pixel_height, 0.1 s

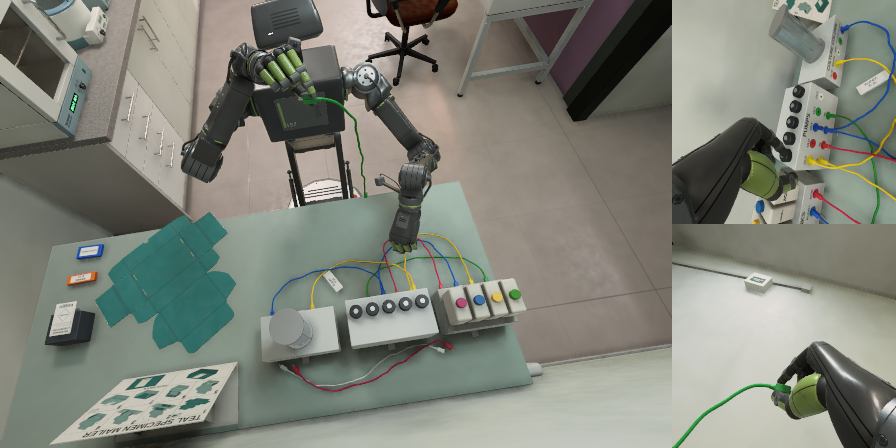R -77 415 449, 60 26 -76, 16 -97 -20, 2, tips 16 35 124, 16 57 125, 7 45 63, -10 43 56, -22 42 51. L 143 889 335, 31 93 -18, 53 -1 85, 13, tips 15 -27 124, 15 -67 125, 6 -43 74, -10 -40 66, -22 -39 60. Base. Camera 1175, -7 91 42, 100 7 0

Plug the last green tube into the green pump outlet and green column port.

R309095760500500500499t502511497i502489496m500500501r500500500l501500500 L405244286500500500499t500500500i500500500m500500500r500500500l501500500 B483500500
